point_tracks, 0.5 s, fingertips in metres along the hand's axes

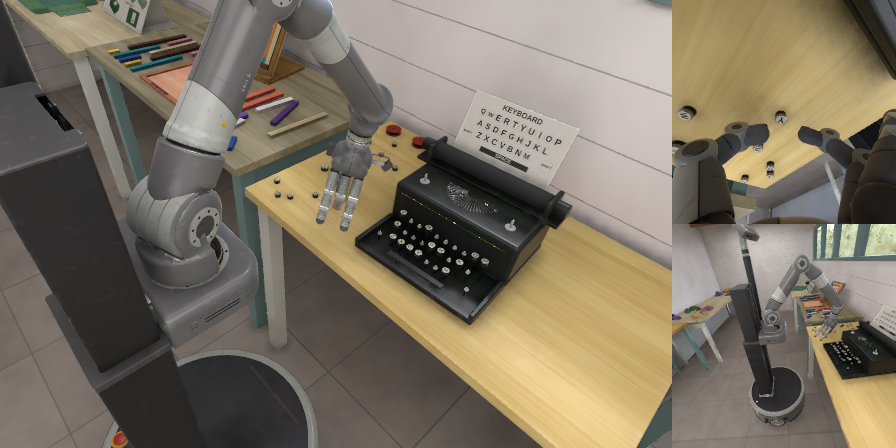R 5 -67 1192, -27 75 61, -14 59 -79, 35, tips 0 -30 158, 30 125 157, 0 28 161, -30 125 157. Base. Camera 784, 5 -74 -67
0: (349.8, 160.4, 1.119)
1: (338.3, 192.4, 1.214)
2: (335.5, 203.7, 1.170)
3 thumb: (0.000, -0.030, 0.158)
4 index: (0.030, 0.125, 0.157)
5 middle: (0.000, 0.028, 0.161)
6 ring: (-0.030, 0.125, 0.157)
base: (0.000, 0.000, 0.000)

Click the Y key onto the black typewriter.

0: (348.6, 167.7, 1.133)
1: (336.9, 200.6, 1.220)
2: (335.1, 208.1, 1.191)
3 thumb: (0.000, -0.023, 0.158)
5 middle: (0.000, 0.016, 0.161)
6 ring: (-0.030, 0.124, 0.157)
